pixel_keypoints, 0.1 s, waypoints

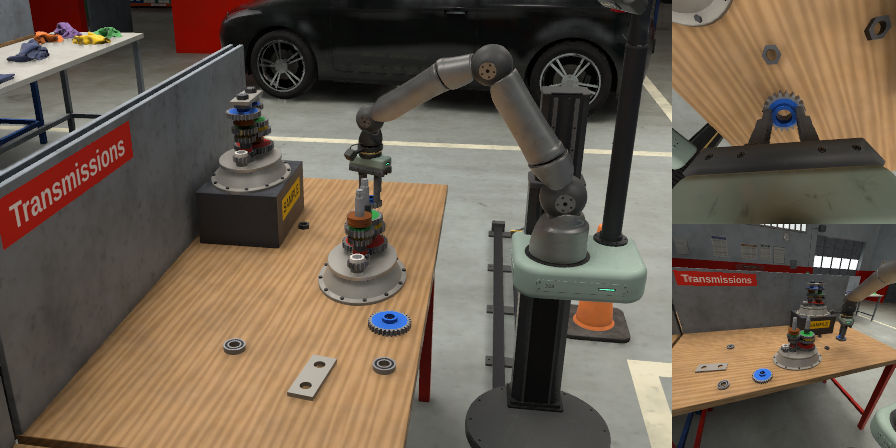R 95 -77 2136, 2 92 39, -82 -21 53, 33. Camera 863, -2 -92 -39

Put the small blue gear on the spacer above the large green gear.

R532389487536452491529451483
